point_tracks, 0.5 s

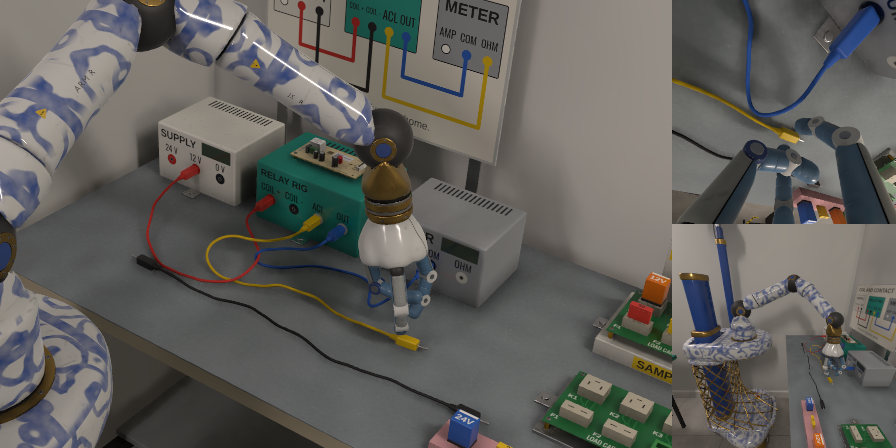R 83 120 1393, 10 89 45, 89 12 -44, 33, tips 0 27 108, 20 11 146, -20 11 146. Base. Camera 863, 6 -85 -53
0: (390.5, 233.7, 1.339)
1: (379.7, 310.9, 1.405)
2: (416.3, 317.2, 1.382)
3: (0.000, 0.027, 0.108)
4: (0.020, 0.011, 0.146)
5: (-0.020, 0.011, 0.146)
base: (0.000, 0.000, 0.000)

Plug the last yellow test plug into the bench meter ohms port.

0: (388.6, 244.2, 1.336)
1: (377.1, 320.8, 1.402)
2: (413.5, 328.0, 1.378)
4: (0.020, 0.010, 0.146)
5: (-0.021, 0.011, 0.146)
